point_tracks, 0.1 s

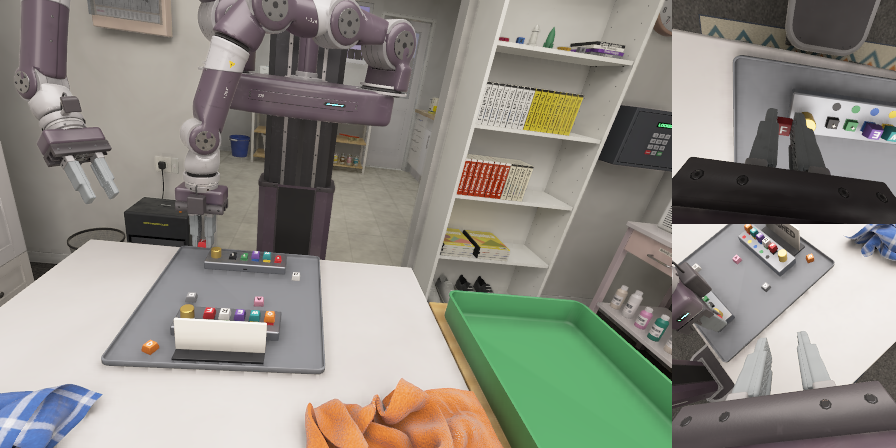R -438 -58 660, 46 89 2, -50 28 -82, 31. L -290 35 778, -12 91 39, 99 10 8, 17. Base. Camera 433, 13 -91 -39
0: (68.4, 134.3, 0.658)
1: (113.0, 189.1, 0.681)
2: (84.3, 194.8, 0.640)
10: (201.1, 186.7, 0.731)
11: (211.2, 239.7, 0.780)
12: (193.9, 238.1, 0.777)
base: (0.000, 0.000, 0.000)

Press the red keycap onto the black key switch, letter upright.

10: (204.3, 185.8, 0.733)
11: (210.1, 238.7, 0.779)
12: (201.4, 237.2, 0.781)
